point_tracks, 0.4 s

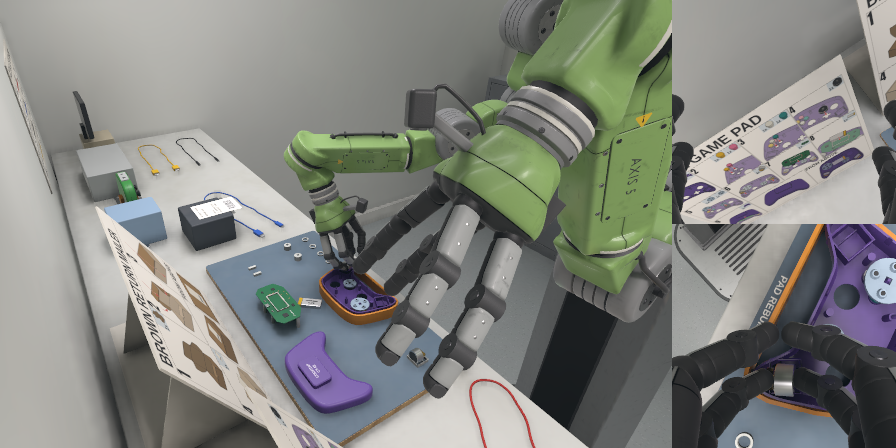R 36 81 949, 37 88 29, -48 45 -75, 1, tips 18 -10 145, 18 7 144, -18 13 146, -18 -16 146. L 45 62 329, -60 78 16, -5 -24 97, 126, tips 18 74 147, 18 -74 147, -18 -74 147, -18 74 147. Base. Camera 622, 0 -86 -51
0: (330.9, 211.2, 0.914)
1: (353.8, 257.7, 0.956)
2: (349.4, 262.7, 0.941)
3: (0.018, -0.010, 0.145)
4: (0.018, 0.007, 0.144)
5: (-0.018, 0.013, 0.146)
6: (-0.018, -0.016, 0.146)
10: (499.5, 178.2, 0.310)
11: (379.7, 271.4, 0.400)
12: (417.2, 356.9, 0.258)
13: (0.018, 0.074, 0.147)
14: (0.018, -0.074, 0.147)
15: (-0.018, -0.074, 0.147)
16: (-0.018, 0.074, 0.147)
base: (0.000, 0.000, 0.000)

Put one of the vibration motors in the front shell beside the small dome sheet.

0: (331.3, 211.7, 0.916)
1: (354.5, 258.0, 0.958)
2: (350.1, 263.0, 0.942)
3: (0.018, -0.011, 0.145)
5: (-0.018, 0.007, 0.144)
6: (-0.018, -0.009, 0.144)
10: (498.6, 178.2, 0.310)
11: (379.1, 271.5, 0.400)
12: (416.3, 357.0, 0.258)
